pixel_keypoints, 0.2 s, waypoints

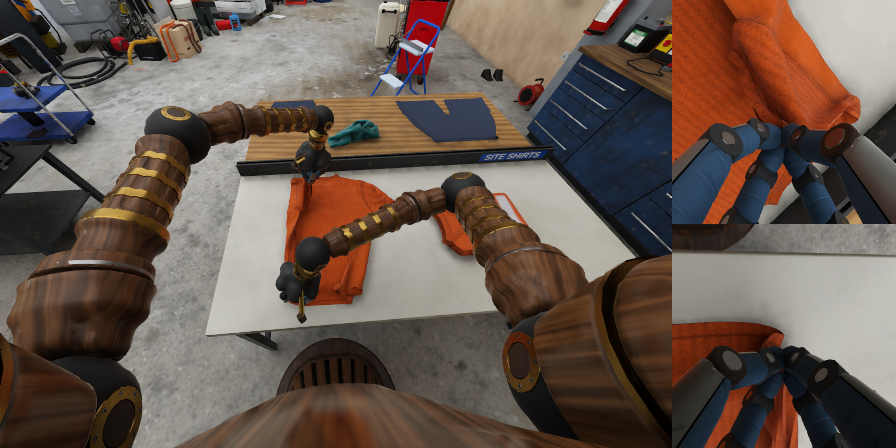R -146 231 737, -33 57 75, -74 -65 16, 3, tips 0 -10 180, 8 0 182, -1 12 181, -14 1 182. L -112 -198 958, -23 50 84, -97 -4 -25, 0, tips 0 9 179, 12 -4 179, -1 -11 182, -13 -4 180. Base. Head -5 55. Camera 815, 0 -57 -82

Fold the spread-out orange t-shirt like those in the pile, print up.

R467584511459607507456602505t500533475i450500459m501452460r549500459 L483406523476435521480436521t500468476i456504463m501547459r545505463 B500500500 E499500
